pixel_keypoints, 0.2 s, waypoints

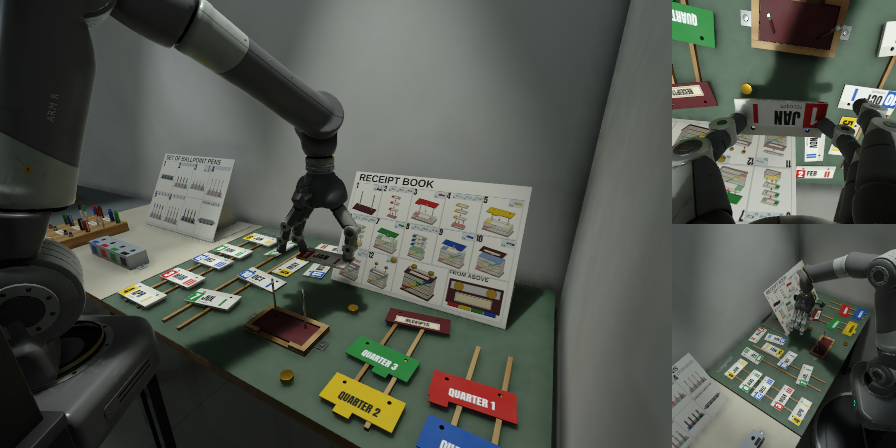R -29 54 747, 2 93 36, -88 -15 45, 94, tips 0 -61 176, 30 95 176, 0 56 178, -30 95 176. Base. Camera 449, -3 -94 -35

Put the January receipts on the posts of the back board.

R468458447490545450452531448t500514499i500500500m500479498r500500500 B500500500
